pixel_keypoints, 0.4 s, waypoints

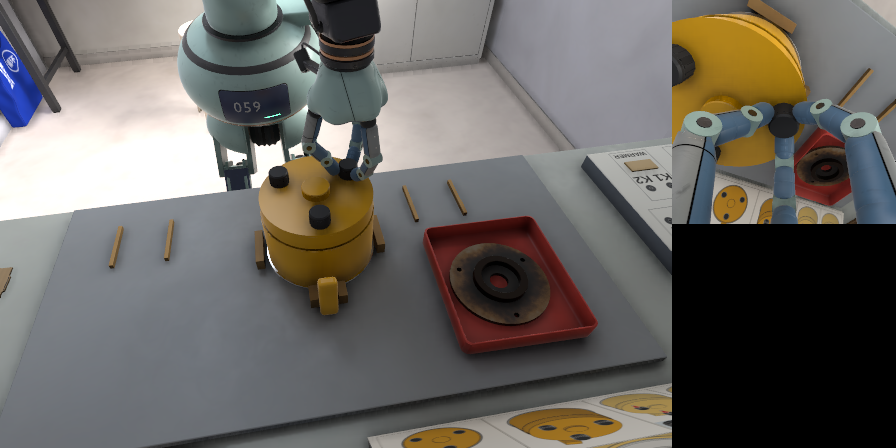R 16 -81 577, 3 67 74, 99 -12 7, 20, tips 0 -18 146, 15 8 146, -15 9 146. Base. Camera 518, -2 -67 -74

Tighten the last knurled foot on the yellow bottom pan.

R511289498505403512517416486t500508497i487494494m512492493 B500500500
